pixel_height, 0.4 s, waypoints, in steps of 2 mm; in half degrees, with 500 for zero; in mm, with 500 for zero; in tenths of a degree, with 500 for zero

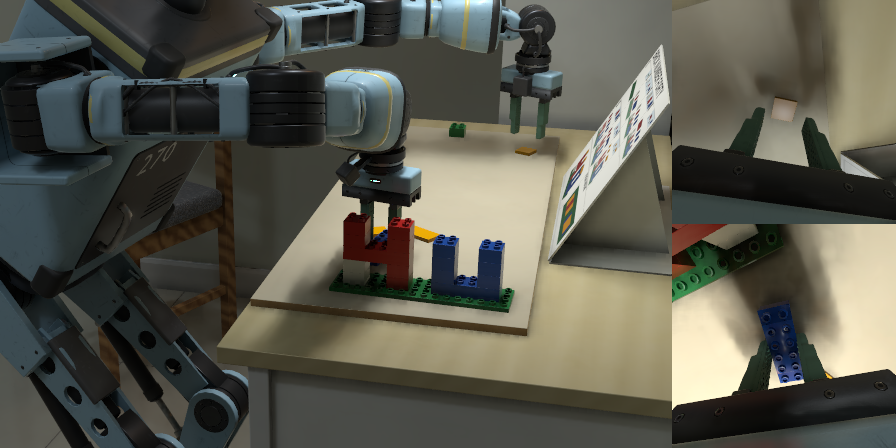R 70 624 1531, 0 100 0, -90 0 43, 30. L 383 596 2055, 0 100 0, 78 0 -63, 46. Base. Camera 1436, 0 36 93, 100 0 0

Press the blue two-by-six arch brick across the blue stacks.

R383218426500481500470 L527128420 B500500500
